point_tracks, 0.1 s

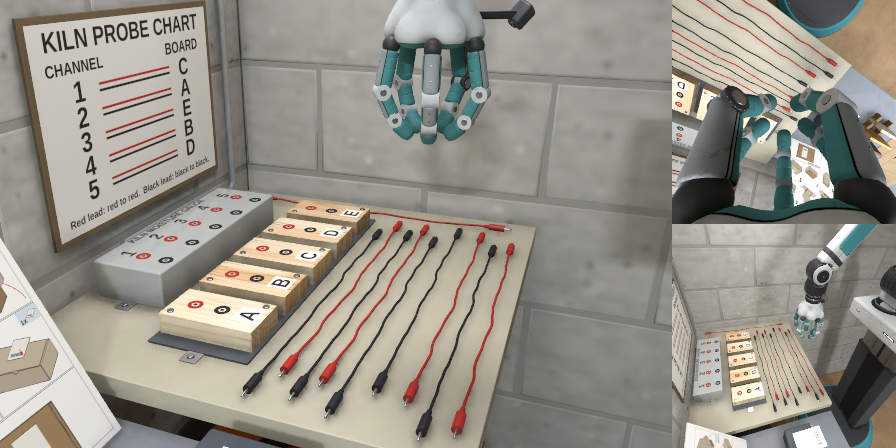R 105 -111 723, 1 93 38, -70 27 -66, 35, tips 0 -27 147, 24 -8 146, 15 20 146, -15 20 146, -24 -8 146. Base. Camera 468, 0 -93 -38
0: (433.7, 12.5, 0.678)
1: (442.5, 120.4, 0.741)
2: (412.9, 128.8, 0.705)
3: (0.000, -0.027, 0.147)
4: (0.024, -0.008, 0.146)
5: (0.015, 0.020, 0.146)
6: (-0.015, 0.020, 0.146)
7: (-0.024, -0.008, 0.146)
base: (0.000, 0.000, 0.000)

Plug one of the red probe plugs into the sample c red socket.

0: (433.9, 12.3, 0.677)
1: (439.9, 121.1, 0.737)
2: (415.8, 128.0, 0.707)
3: (0.000, -0.024, 0.146)
4: (0.022, -0.007, 0.145)
5: (0.013, 0.018, 0.145)
6: (-0.013, 0.017, 0.146)
7: (-0.022, -0.007, 0.145)
base: (0.001, -0.002, -0.003)
